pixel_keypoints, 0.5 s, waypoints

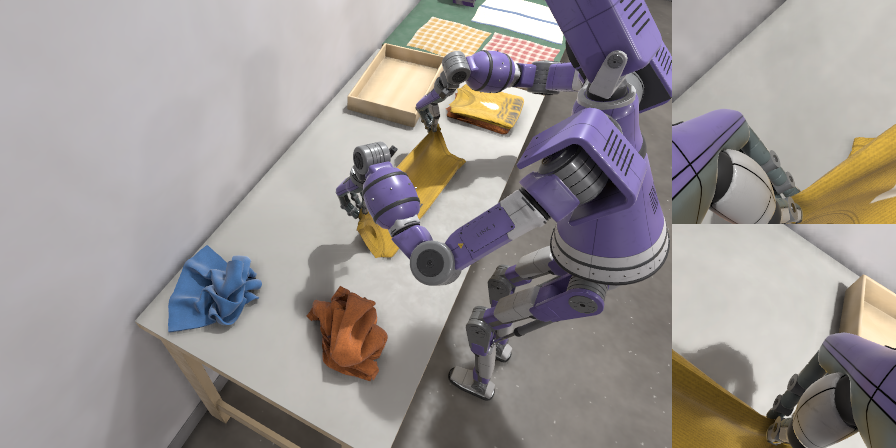R 306 -307 1502, 29 74 60, -77 -20 61, 0, tips 16 40 125, 22 53 126, 2 47 124, -12 47 122. L 68 -40 1289, 29 74 60, 77 20 -61, 0, tips 16 -36 125, 21 -51 126, 4 -49 125, -12 -47 122. Base. Camera 1091, 0 -63 -78

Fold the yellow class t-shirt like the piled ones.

R579313523588363523583362522t506546471i496469483m502491494r500501500 L504431527519483526513481526t506454472i497528485m501512493r500499500 B500500500
